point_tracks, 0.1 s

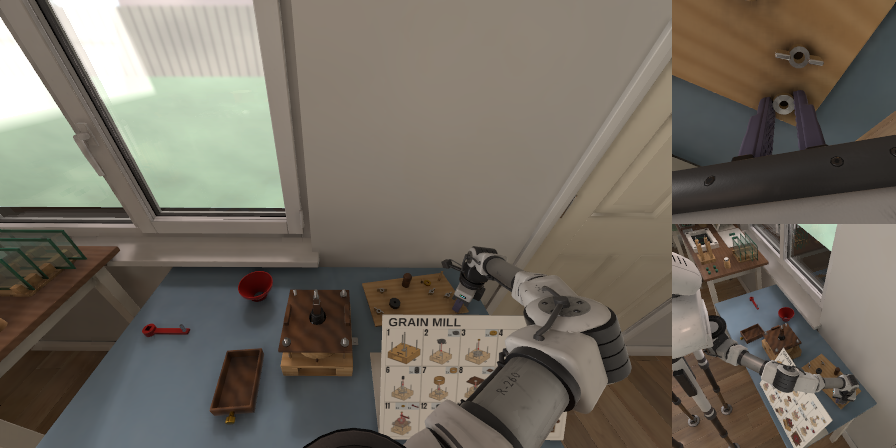R 416 278 801, 0 80 60, 65 -46 61, 20. Base. Camera 722, 0 -80 -60
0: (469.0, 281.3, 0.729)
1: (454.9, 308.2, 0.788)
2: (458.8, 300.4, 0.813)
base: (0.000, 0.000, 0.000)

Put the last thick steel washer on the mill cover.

0: (469.5, 280.3, 0.726)
1: (456.3, 305.3, 0.791)
2: (458.3, 301.4, 0.804)
